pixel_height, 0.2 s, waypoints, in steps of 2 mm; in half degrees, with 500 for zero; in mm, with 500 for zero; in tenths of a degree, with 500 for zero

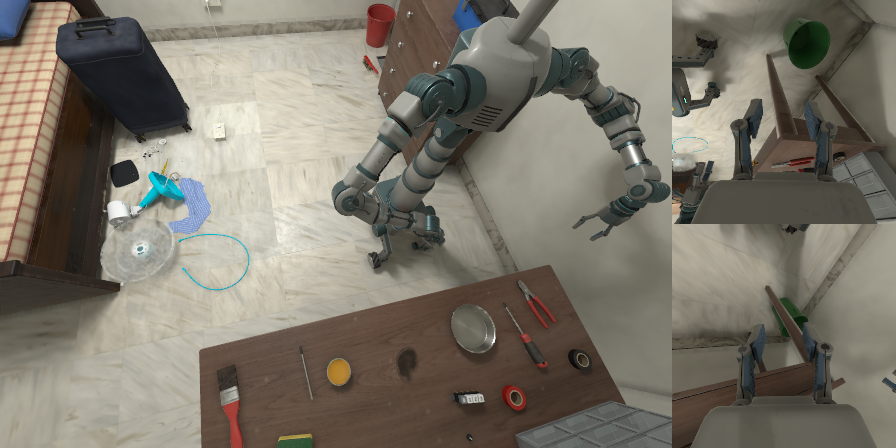R 496 960 316, 51 86 1, 66 -39 64, 49. L 1036 819 330, -3 96 -26, 58 -20 -79, 55. Base. Camera 1640, 7 92 37, 100 -7 0

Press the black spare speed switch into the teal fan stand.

R441238363509496495500 L587224431508509498500 B500500500
